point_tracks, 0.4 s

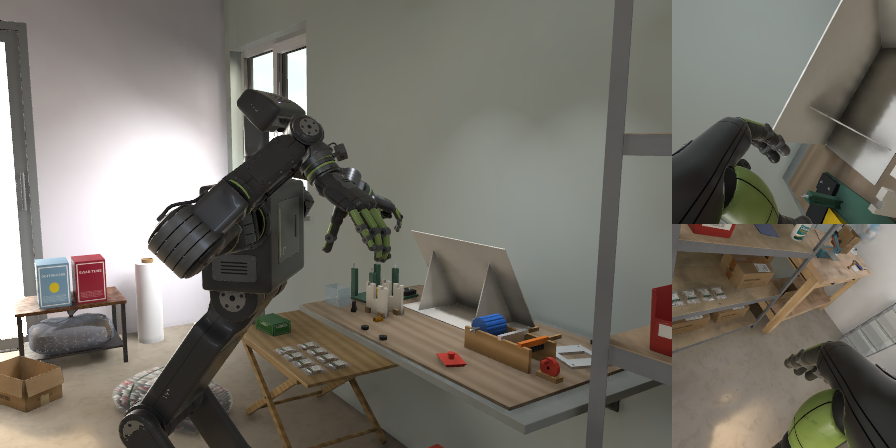R 34 45 1004, 0 99 14, 84 8 -54, 96, tips 15 -12 123, 21 106 124, 4 106 125, -13 107 122, -28 104 102. L 167 18 1920, 10 88 46, -97 19 -16, 65, tips 15 -7 124, 23 -86 125, 7 -87 126, -10 -40 66, -21 -39 59. Base. Camera 571, 0 -99 -14
0: (354.9, 180.7, 0.987)
1: (327.0, 245.5, 1.035)
2: (383.5, 252.3, 0.973)
3: (0.015, -0.012, 0.123)
4: (0.021, 0.106, 0.124)
5: (0.004, 0.106, 0.125)
6: (-0.013, 0.107, 0.122)
7: (-0.028, 0.104, 0.102)
10: (382.5, 196.3, 1.864)
11: (372.5, 230.9, 1.913)
12: (396.4, 226.1, 1.927)
13: (0.015, -0.007, 0.124)
14: (0.023, -0.086, 0.125)
15: (0.007, -0.087, 0.126)
16: (-0.010, -0.040, 0.066)
17: (-0.021, -0.039, 0.059)
base: (0.000, 0.000, 0.000)

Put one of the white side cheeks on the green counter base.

0: (354.9, 180.6, 0.987)
1: (326.9, 245.4, 1.035)
2: (383.5, 252.3, 0.973)
10: (379.3, 200.3, 1.870)
11: (368.5, 237.5, 1.873)
12: (389.9, 234.5, 1.913)
